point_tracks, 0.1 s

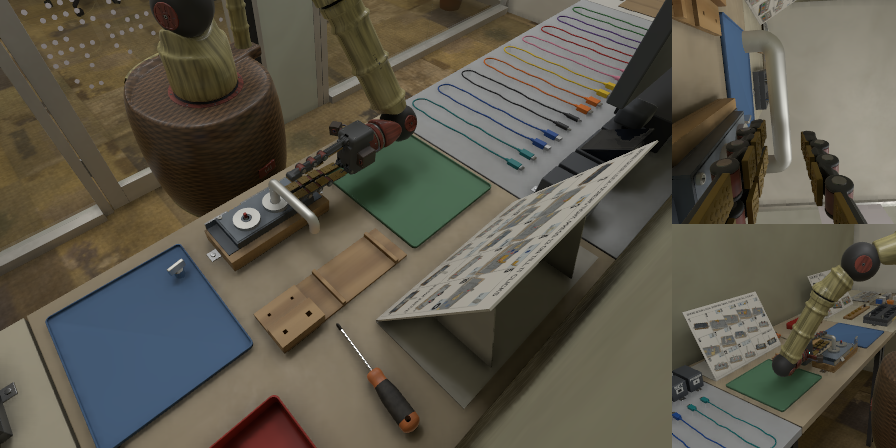R -72 -81 773, -75 51 -41, -1 -64 -77, 32. Base. Camera 1479, -1 -63 -77
0: (343.9, 153.0, 0.823)
1: (298.5, 190.1, 0.793)
2: (296.2, 170.7, 0.753)
base: (0.000, 0.000, 0.000)

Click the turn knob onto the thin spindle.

0: (348.9, 139.8, 0.803)
1: (301.7, 174.4, 0.770)
2: (300.0, 159.9, 0.741)
